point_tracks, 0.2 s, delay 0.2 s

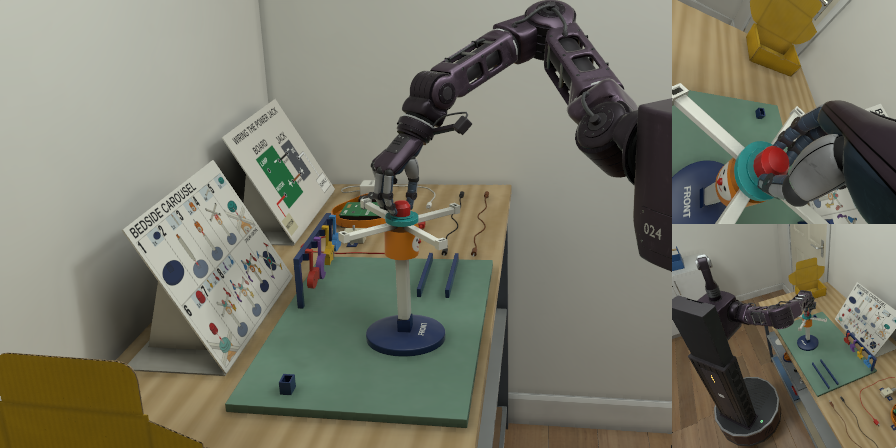R 106 -31 1460, 7 94 33, -81 25 -53, 20, tips 17 22 104, 19 56 106, 4 51 104, -8 36 47, -18 36 43. Base. Camera 730, -7 -94 -34
0: (394.6, 134.8, 1.420)
1: (407.0, 201.7, 1.470)
2: (388.8, 207.3, 1.449)
3: (0.017, 0.022, 0.104)
4: (0.019, 0.056, 0.106)
5: (0.004, 0.051, 0.104)
6: (-0.008, 0.036, 0.047)
7: (-0.018, 0.036, 0.043)
base: (0.000, 0.000, 0.000)

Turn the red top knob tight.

0: (396.0, 135.9, 1.418)
1: (410.3, 202.2, 1.471)
2: (388.4, 209.0, 1.446)
3: (0.017, 0.017, 0.105)
4: (0.020, 0.061, 0.106)
5: (0.004, 0.056, 0.104)
6: (-0.008, 0.035, 0.047)
